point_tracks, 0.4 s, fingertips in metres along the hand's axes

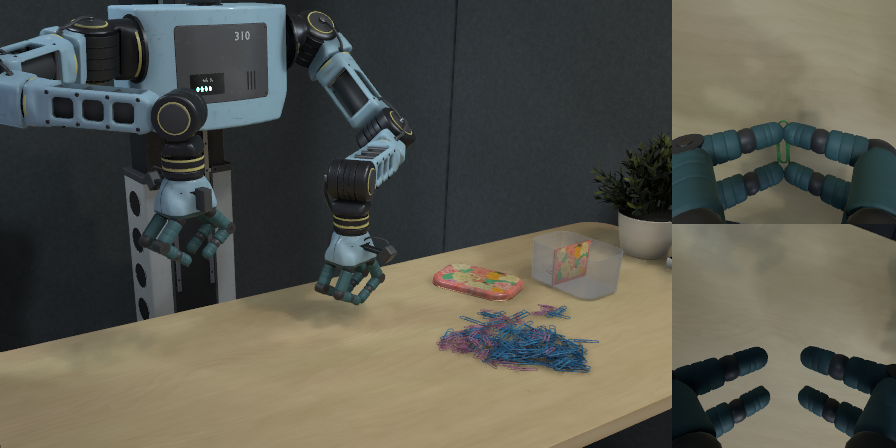R -215 58 1087, 0 95 32, 68 -23 70, 22, tips 19 -19 109, 19 19 109, -19 19 109, -19 -19 109. L 25 138 1269, 0 95 32, -68 23 -70, 0, tips 19 7 109, 19 -8 109, -19 -8 109, -19 8 109. Camera 554, 1 -95 -32
0: (183.6, 184.0, 1.049)
1: (176.9, 266.8, 1.072)
2: (200.3, 259.0, 1.102)
3 thumb: (0.019, -0.019, 0.109)
4 index: (0.019, 0.019, 0.109)
5 middle: (-0.019, 0.019, 0.109)
6 ring: (-0.019, -0.019, 0.109)
10: (350.1, 237.3, 1.231)
11: (345.5, 305.1, 1.262)
12: (353.3, 301.5, 1.276)
13 thumb: (0.019, 0.007, 0.109)
14 index: (0.019, -0.008, 0.109)
15 middle: (-0.019, -0.008, 0.109)
16 ring: (-0.019, 0.008, 0.109)

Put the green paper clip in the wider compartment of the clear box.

0: (183.9, 184.1, 1.049)
1: (177.0, 266.9, 1.072)
2: (200.5, 259.1, 1.102)
3 thumb: (0.019, -0.019, 0.108)
4 index: (0.019, 0.020, 0.108)
5 middle: (-0.019, 0.018, 0.108)
10: (350.7, 234.9, 1.229)
11: (346.1, 302.8, 1.261)
12: (353.9, 299.3, 1.275)
13 thumb: (0.019, 0.004, 0.108)
14 index: (0.019, -0.003, 0.106)
15 middle: (-0.019, -0.004, 0.106)
16 ring: (-0.019, 0.003, 0.106)
